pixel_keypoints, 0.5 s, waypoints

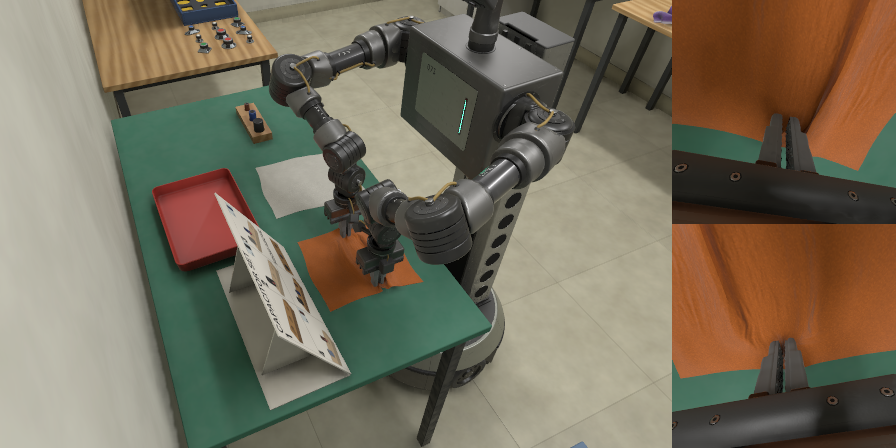R 27 23 1407, 0 71 70, -90 30 -31, 5. L 108 145 1287, -1 70 71, 91 -30 30, 7. Base. Camera 1032, 0 -70 -71

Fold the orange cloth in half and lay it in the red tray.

R509462497511507497505510499 L543535496544579495537582497 B500500500
